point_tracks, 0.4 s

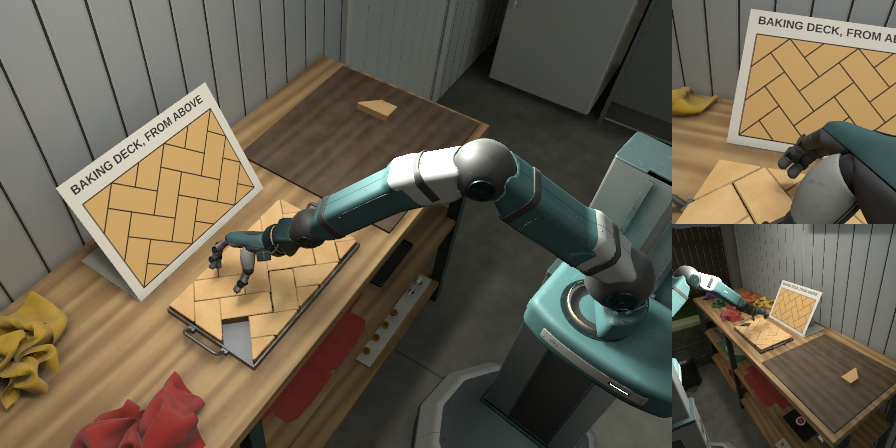R -229 107 1264, -45 80 39, -68 -60 43, 63, tips 15 8 124, 21 86 125, 4 86 126. Base. Camera 1114, 3 -65 -76
0: (248.5, 228.5, 1.217)
1: (237.6, 286.7, 1.246)
2: (214.1, 261.8, 1.282)
3: (0.015, 0.008, 0.124)
4: (0.021, 0.086, 0.125)
5: (0.004, 0.086, 0.126)
base: (0.000, 0.000, 0.000)

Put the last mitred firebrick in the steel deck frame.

0: (248.6, 228.3, 1.218)
1: (237.8, 286.6, 1.247)
2: (214.2, 261.6, 1.283)
5: (0.005, 0.086, 0.125)
base: (0.000, 0.000, -0.046)
